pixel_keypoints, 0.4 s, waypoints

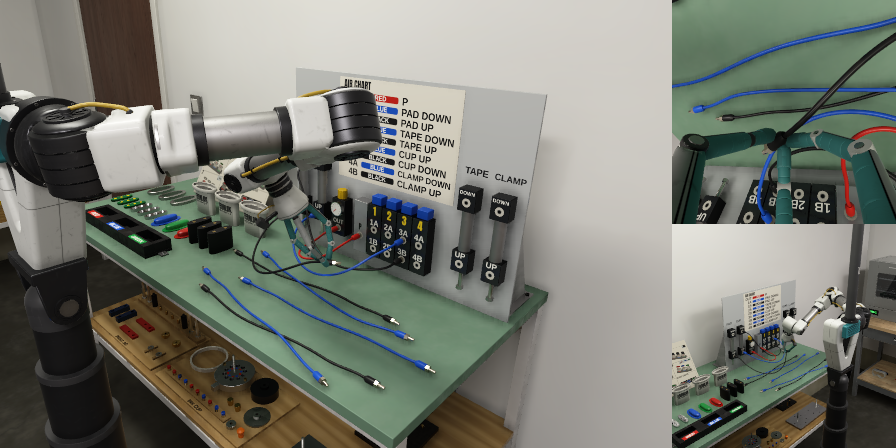R -27 86 1212, 47 79 39, -6 -41 91, 8, tips 0 -16 200, 6 5 198, -6 4 198. Base. Camera 668, 1 -92 -38

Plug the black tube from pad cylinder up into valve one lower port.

R483481523503536545500531536t500523493i492483493m505485496 B500500500
